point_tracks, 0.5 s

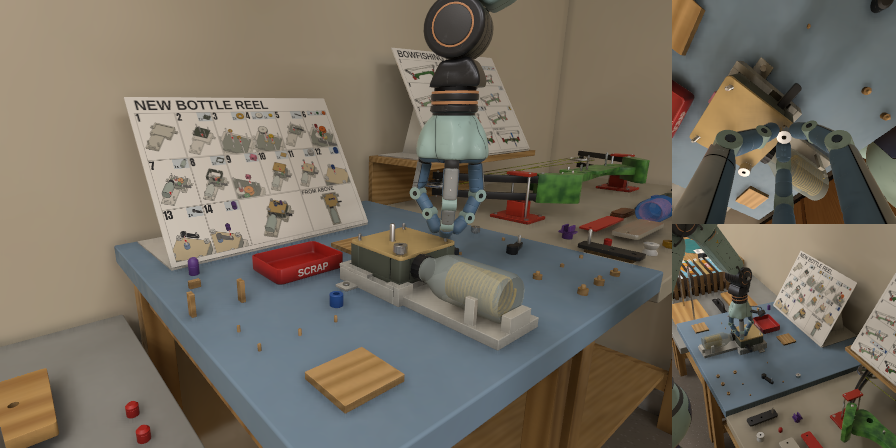R 154 1 594, 0 97 26, 74 17 -65, 13, tips 0 -15 147, 13 8 146, -12 6 146. Base. Camera 243, -1 -97 -26
0: (451.0, 136.3, 0.562)
1: (434.4, 221.8, 0.605)
2: (456.2, 226.0, 0.583)
3: (0.000, -0.015, 0.147)
4: (0.013, 0.008, 0.146)
5: (-0.012, 0.006, 0.146)
base: (0.000, 0.000, 0.000)

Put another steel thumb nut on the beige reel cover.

0: (450.7, 141.4, 0.565)
1: (438.7, 226.9, 0.603)
2: (451.0, 229.8, 0.589)
3: (0.000, -0.010, 0.145)
4: (0.009, 0.005, 0.144)
5: (-0.008, 0.003, 0.144)
